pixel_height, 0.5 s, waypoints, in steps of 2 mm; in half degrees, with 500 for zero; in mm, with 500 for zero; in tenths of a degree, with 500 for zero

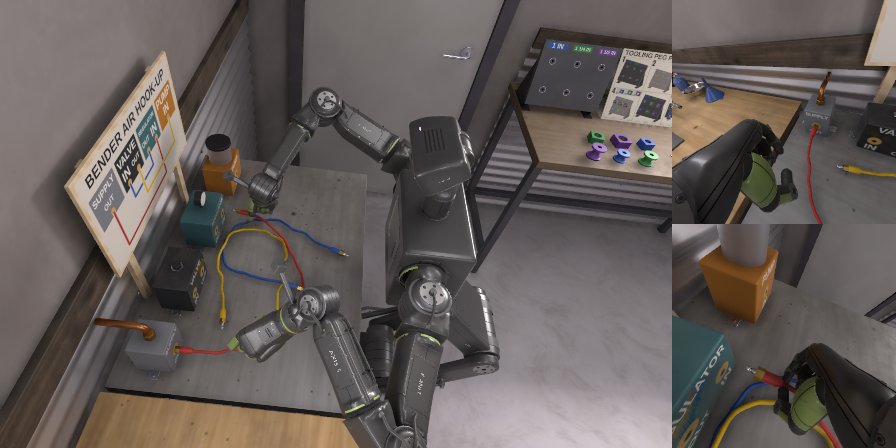R -174 993 840, -31 93 -19, 21 26 94, 0, tips 18 37 106, 19 54 107, 7 45 62, -10 43 56, -22 42 51. L -114 859 390, -28 90 33, 76 0 65, 12, tips 17 -27 107, 17 -66 108, 6 -44 74, -10 -40 66, -22 -39 60. Base. Camera 1911, 7 76 64, 100 -9 0

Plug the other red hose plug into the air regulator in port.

R244220456500500500500t504526482i506476481m500499500r500500500l500500500 L247334526500500500501t500500500i500500500m500500500r500500500l501500499 B500500500
